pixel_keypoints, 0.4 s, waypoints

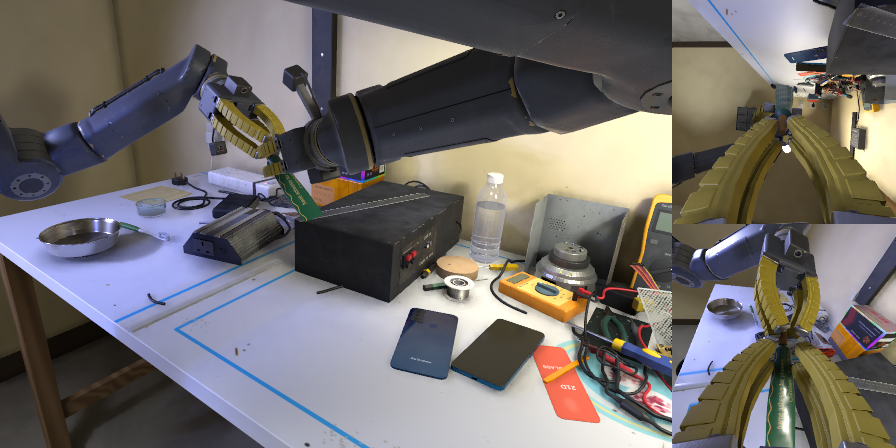R -91 -102 737, -52 2 85, 82 -28 50, 22. L -106 -124 753, 60 64 -48, 67 -8 74, 8. Camera 409, 2 -93 -36

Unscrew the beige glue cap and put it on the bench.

R478383500432405502451398498 L400331513438394511436381516
